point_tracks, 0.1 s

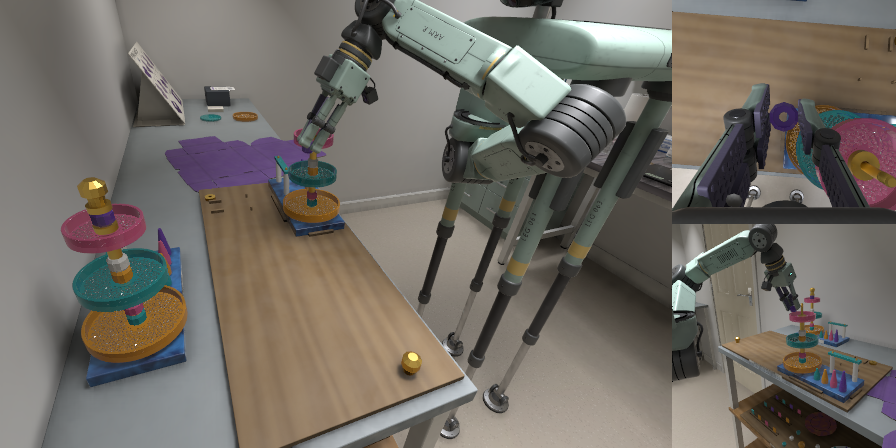R -50 -165 646, -51 82 25, -45 -50 74, 23. Base. Camera 450, 7 -84 -53
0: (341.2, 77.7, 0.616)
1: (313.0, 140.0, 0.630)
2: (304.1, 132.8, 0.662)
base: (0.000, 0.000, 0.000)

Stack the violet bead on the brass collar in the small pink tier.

0: (345.1, 54.5, 0.629)
1: (314.9, 114.7, 0.650)
2: (309.4, 110.4, 0.674)
